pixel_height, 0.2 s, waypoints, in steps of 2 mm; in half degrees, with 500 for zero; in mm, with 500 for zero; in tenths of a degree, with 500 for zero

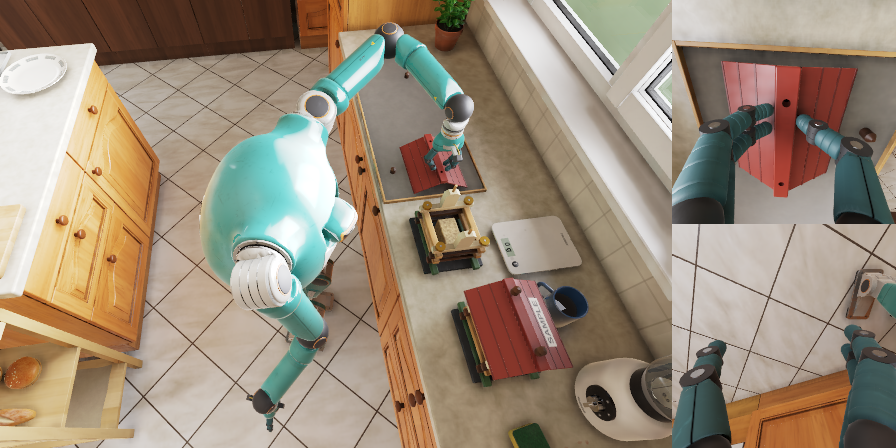R -220 1452 85, 1 100 0, 18 0 98, 126, tips 0 -75 146, 12 74 147, -12 74 147. L 331 898 736, 4 100 0, -99 4 -14, 25, tips 0 22 145, 12 -20 147, -12 -21 146. Base. Camera 1866, 0 86 50, 100 0 0

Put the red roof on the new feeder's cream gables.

R275405207i500500500m500500500 L440165484500500500492t500498500i500506500m500505500 B500500500
